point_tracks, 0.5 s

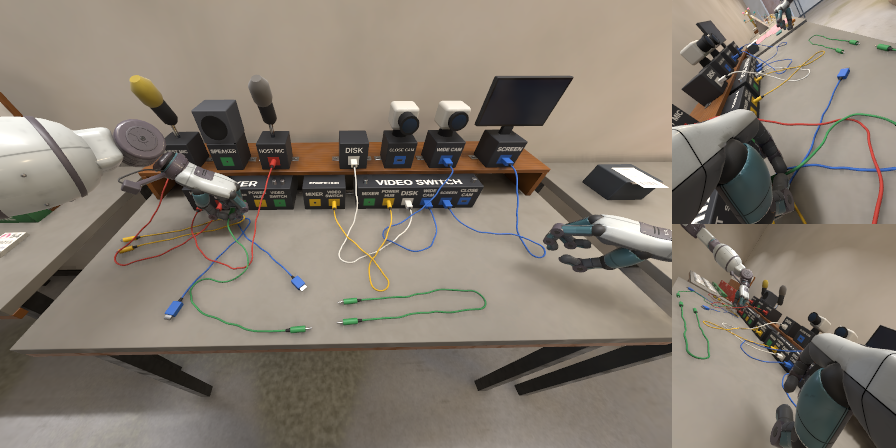R 503 67 517, -40 40 83, -70 -72 1, 9, tips 24 37 133, 26 79 135, 9 54 93. L -298 -16 633, 0 68 73, -98 13 -12, 0, tips 24 -47 133, 27 -68 135, 9 -55 84. Base. Head 0 45. Camera 479, 0 -71 -71
0: (629.9, 233.3, 0.418)
1: (557.2, 256.6, 0.517)
2: (548.3, 247.6, 0.517)
3: (0.024, 0.037, 0.133)
4: (0.026, 0.079, 0.135)
5: (0.009, 0.054, 0.093)
10: (212.6, 182.8, 0.546)
11: (226.1, 217.8, 0.632)
12: (233.4, 216.9, 0.635)
13: (0.024, -0.047, 0.133)
14: (0.027, -0.068, 0.135)
15: (0.009, -0.055, 0.084)
base: (0.000, 0.000, 0.000)
head: (0.000, 0.785)

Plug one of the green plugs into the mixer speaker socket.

0: (629.5, 233.7, 0.419)
1: (556.9, 257.0, 0.518)
2: (548.1, 248.0, 0.518)
3: (0.024, 0.037, 0.134)
10: (216.7, 183.0, 0.566)
11: (229.1, 216.7, 0.653)
12: (236.2, 215.9, 0.655)
13: (0.024, -0.050, 0.131)
14: (0.028, -0.065, 0.134)
